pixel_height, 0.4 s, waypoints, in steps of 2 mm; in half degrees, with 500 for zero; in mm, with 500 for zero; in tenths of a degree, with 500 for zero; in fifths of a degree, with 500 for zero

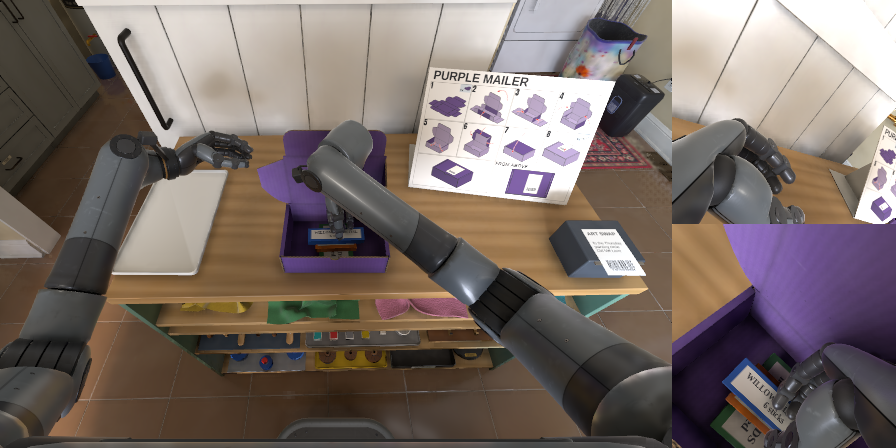R 4 555 407, 7 85 -52, -11 53 84, 19, tips 17 28 123, 25 63 124, 6 64 123, -14 67 121. L -205 449 530, 94 35 -2, -1 -3 -100, 22, tips 17 -27 124, 25 -66 125, 6 -66 125, -14 -66 121. Base. Head 0 53. Camera 1465, 0 79 61, 100 0 0

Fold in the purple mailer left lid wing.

R337231451499500500507t500500500i501507502m500506503r500500500 L243156508500500500501t500500500i500500500m500500500r500499500 B500500500
